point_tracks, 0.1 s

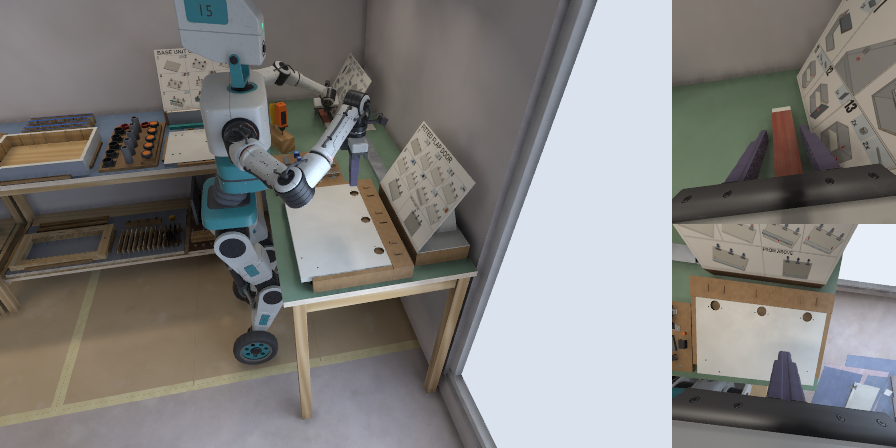R 54 -133 1331, -1 77 64, 19 63 -76, 0. L -77 -625 2355, -18 5 98, 97 -14 18, 59. Base. Camera 1028, 1 -77 -64
0: (353.6, 146.5, 1.254)
1: (351.6, 178.7, 1.338)
2: (353.1, 182.2, 1.323)
10: (324.4, 103.1, 2.237)
11: (328.0, 109.5, 2.362)
12: (314.0, 110.8, 2.348)
base: (0.000, 0.000, 0.000)

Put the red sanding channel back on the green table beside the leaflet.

0: (353.7, 146.4, 1.254)
1: (351.7, 178.6, 1.338)
2: (353.1, 182.2, 1.323)
10: (324.4, 103.1, 2.237)
11: (324.5, 109.8, 2.359)
12: (317.6, 110.5, 2.352)
